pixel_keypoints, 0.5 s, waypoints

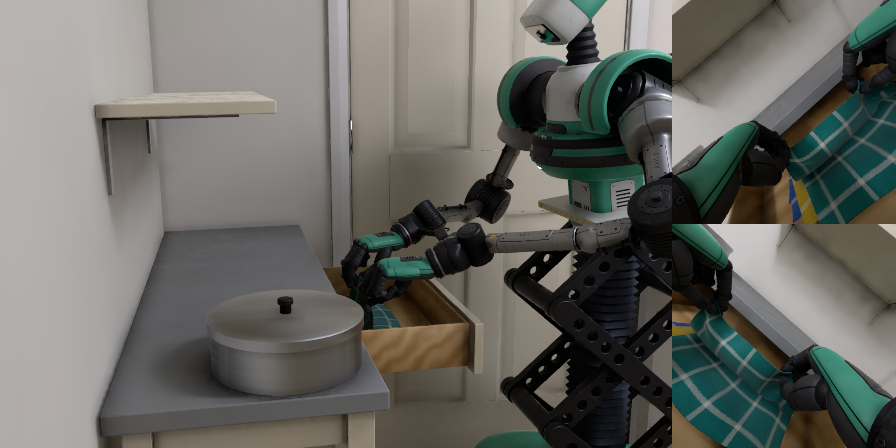R 47 128 1496, -41 91 2, -82 -36 -43, 0, tips 19 58 117, 22 67 127, 4 62 126, -10 42 60, -22 41 54. L 75 159 1317, -44 88 20, 90 44 2, 0, tips 22 -60 115, 22 -71 128, 4 -60 126, -10 -40 66, -21 -39 60. Base. Camera 1211, -2 -98 -21

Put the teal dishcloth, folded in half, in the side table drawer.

R546513502528592502520588502t502507495i499493499m500498499r500500499l500500500 L571544502548630502538623502t501495496i499508499m500500500r500500500l500500500 B500500500
